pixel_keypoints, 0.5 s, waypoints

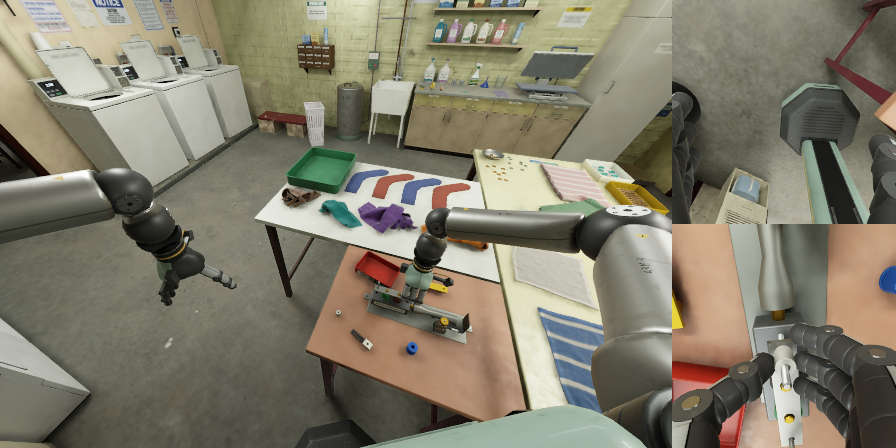R 252 237 759, -3 77 64, -34 59 -73, 13, tips 0 -15 144, 23 13 146, 0 15 147, -23 13 146. L -351 168 583, 0 73 68, 99 -11 12, 126, tips 0 76 145, 23 -74 147, 0 -74 147, -23 -74 147. Base. Camera 1654, 0 -73 -69

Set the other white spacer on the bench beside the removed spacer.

R585559464575591462575599473t500504499i500499500m500495499r500498500 L343552500 B500500500
